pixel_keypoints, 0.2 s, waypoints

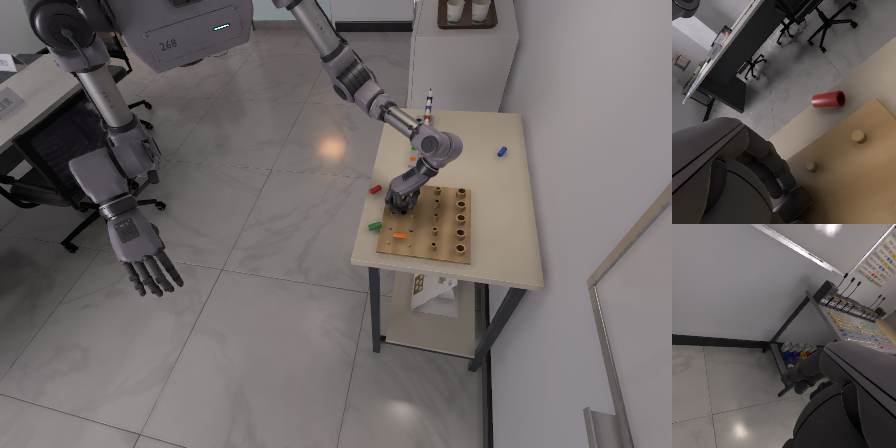R -360 86 765, 10 63 77, 51 63 -58, 96, tips 15 -12 123, 26 105 124, 5 106 125, -16 106 122, -40 102 103. L 203 -54 1089, 9 78 62, 100 -6 -7, 29, tips 15 -25 124, 22 -69 126, 5 -69 125, -11 -40 66, -27 -38 59. Base. Camera 849, -10 -63 -77

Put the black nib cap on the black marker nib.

R302507500 L566420501572471501558473501t500498500i500504500m500503500r500501499l500500500 B500500500
